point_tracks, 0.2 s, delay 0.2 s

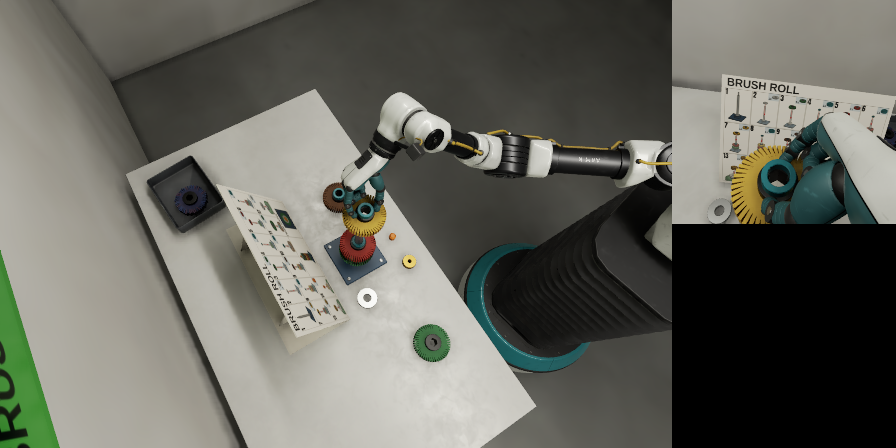R 64 -31 891, 13 76 64, -95 27 -13, 24, tips 15 20 124, 15 72 125, 6 45 63, -10 43 56, -22 41 51. Base. Camera 1145, 2 -37 -93
0: (358.4, 163.3, 0.815)
1: (372.5, 206.5, 0.894)
2: (354.1, 211.8, 0.888)
3: (0.015, 0.020, 0.124)
4: (0.015, 0.072, 0.125)
5: (0.006, 0.045, 0.063)
6: (-0.010, 0.043, 0.056)
7: (-0.022, 0.041, 0.051)
base: (0.000, 0.000, 0.000)

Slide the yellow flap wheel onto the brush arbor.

0: (357.7, 168.9, 0.836)
1: (368.3, 211.7, 0.914)
2: (356.6, 214.9, 0.910)
3: (0.018, 0.040, 0.120)
4: (0.018, 0.054, 0.120)
5: (0.006, 0.046, 0.063)
6: (-0.010, 0.042, 0.056)
7: (-0.021, 0.041, 0.051)
